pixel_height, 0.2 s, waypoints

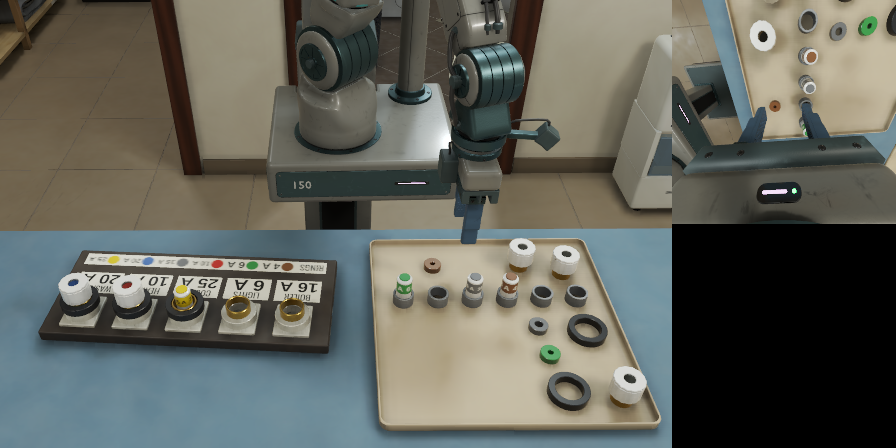R 176 596 722, -1 100 -1, 2 -1 -100, 51. Base. Camera 710, -1 64 77, 100 1 0

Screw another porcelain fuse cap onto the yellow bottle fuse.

R523222094500487499500 B500500500
